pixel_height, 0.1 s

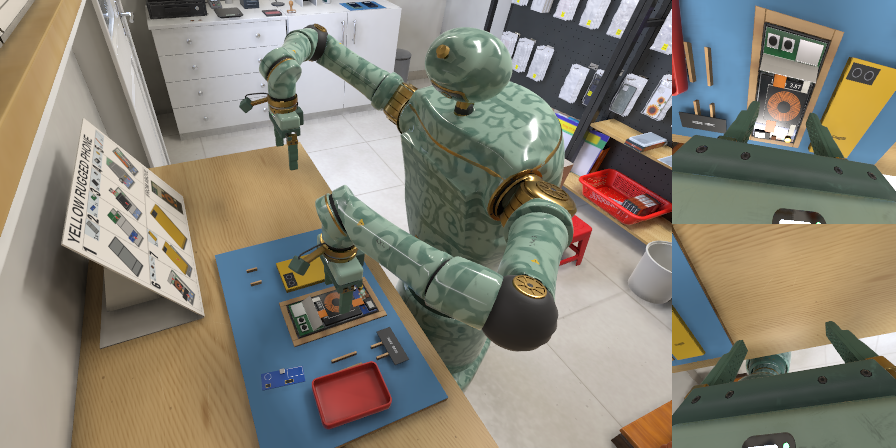R -113 519 847, 0 100 0, -38 0 92, 110. L 19 609 473, 0 100 0, -38 0 93, 66. Base. Camera 667, 2 67 74, 100 -3 0

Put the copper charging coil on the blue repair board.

L336294050500500500500 B500500500
